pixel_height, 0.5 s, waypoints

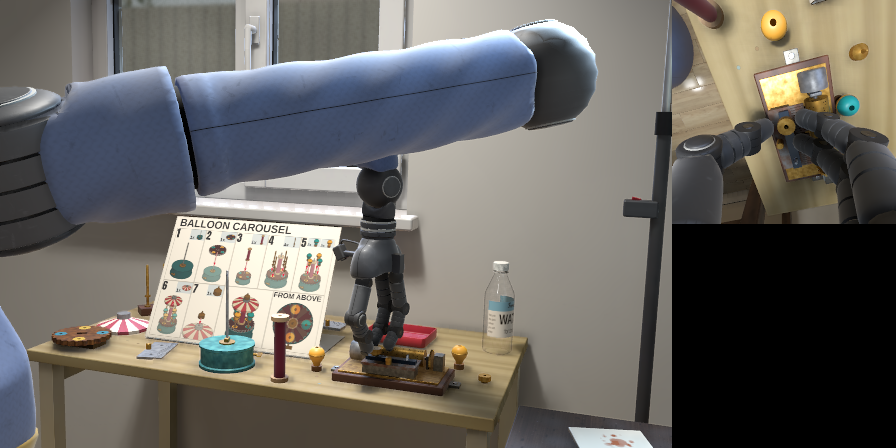R 73 371 1269, 0 100 1, 61 -1 79, 22, tips 0 -23 177, 15 21 178, -15 22 178. Camera 446, 0 14 99, 100 -2 0

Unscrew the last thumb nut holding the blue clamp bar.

R373342068500523500487t500507500i500494500m500492500
